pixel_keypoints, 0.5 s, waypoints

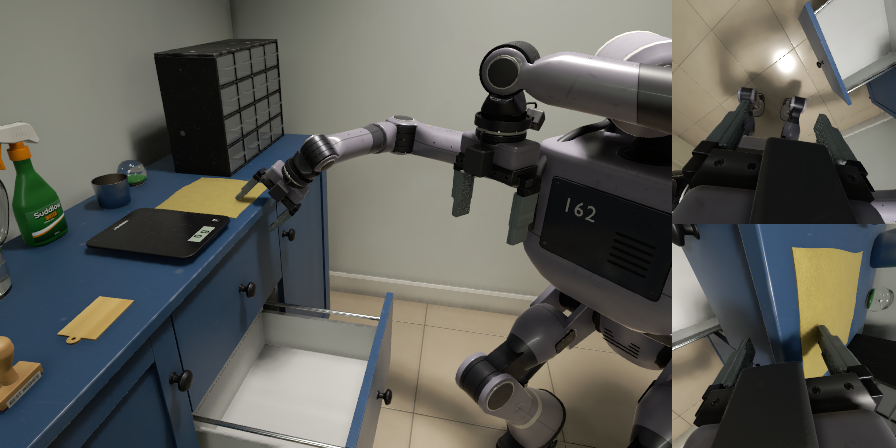R -179 -32 1042, -69 55 47, -69 -70 -19, 91. L 219 -6 655, 2 89 45, -51 -38 77, 94. Camera 1210, -2 -89 -45

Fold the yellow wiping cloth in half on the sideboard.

R468441499448508498417458498 L661373500621472500682516500
